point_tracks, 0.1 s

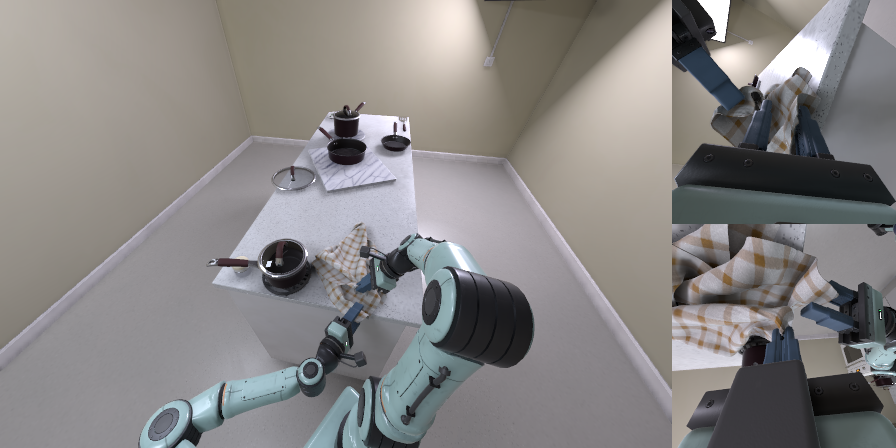R 79 195 690, -53 59 62, -3 71 -70, 3. L 70 274 701, 58 -45 68, 12 87 48, 32. Camera 1623, 0 -72 -69
0: (386.8, 268.3, 0.616)
1: (360.5, 282.9, 0.698)
2: (360.9, 289.6, 0.682)
10: (335.3, 341.8, 0.620)
11: (358.0, 316.1, 0.714)
12: (356.9, 304.8, 0.688)

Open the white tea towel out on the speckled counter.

0: (386.8, 268.0, 0.616)
1: (360.5, 282.4, 0.699)
2: (360.9, 289.9, 0.681)
10: (335.3, 341.8, 0.620)
11: (358.0, 316.7, 0.716)
12: (356.8, 304.4, 0.688)
